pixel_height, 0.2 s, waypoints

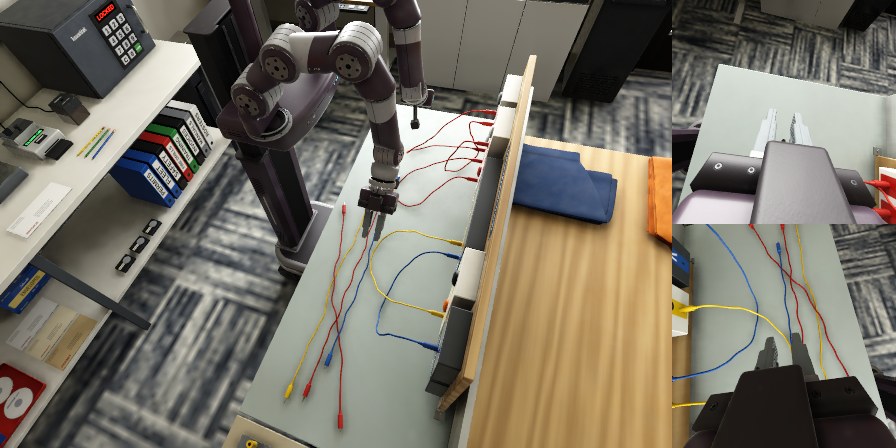R -6 885 534, -25 76 -60, -93 -2 36, 23. L 186 885 1033, 24 77 60, 93 -1 -36, 23. Base. Camera 1031, -10 84 54, 99 12 0

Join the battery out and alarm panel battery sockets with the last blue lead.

R371232146 L421102146 B500493500
